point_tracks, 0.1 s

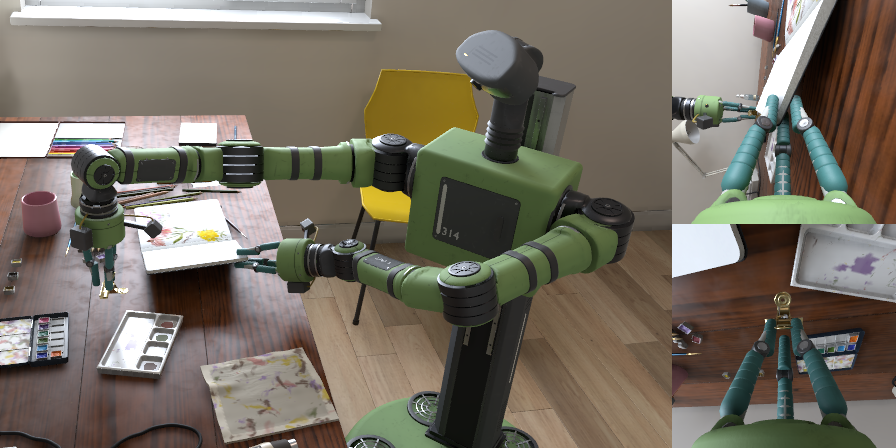R -426 102 1402, -8 87 49, 61 43 -67, 19. L -183 70 1507, -93 1 38, 36 32 88, 16. Camera 874, 7 -87 -48
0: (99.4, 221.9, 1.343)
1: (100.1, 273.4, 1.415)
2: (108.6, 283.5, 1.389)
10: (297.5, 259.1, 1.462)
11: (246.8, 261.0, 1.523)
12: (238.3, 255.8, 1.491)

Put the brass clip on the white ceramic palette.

0: (112.4, 239.2, 1.304)
1: (115.7, 293.8, 1.370)
2: (118.9, 299.9, 1.354)
10: (297.6, 258.8, 1.462)
11: (245.0, 259.8, 1.515)
12: (240.3, 257.0, 1.498)
